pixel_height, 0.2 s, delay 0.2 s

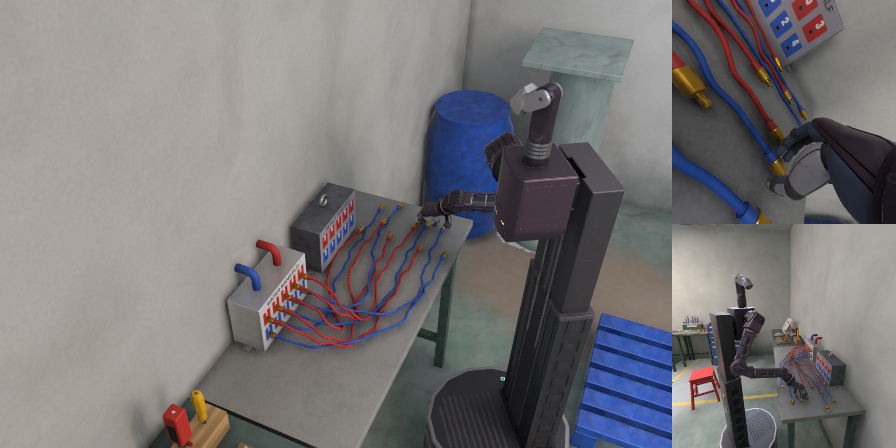R 302 1484 1864, 8 95 31, -90 -7 44, 26, tips 12 20 105, 20 59 105, 5 59 105, -9 34 56, -18 33 50. Base. Camera 1508, -2 62 78, 100 3 0

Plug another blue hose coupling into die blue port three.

R427225013500500500499t500500499i501500500m500500500l500500500 B500500500
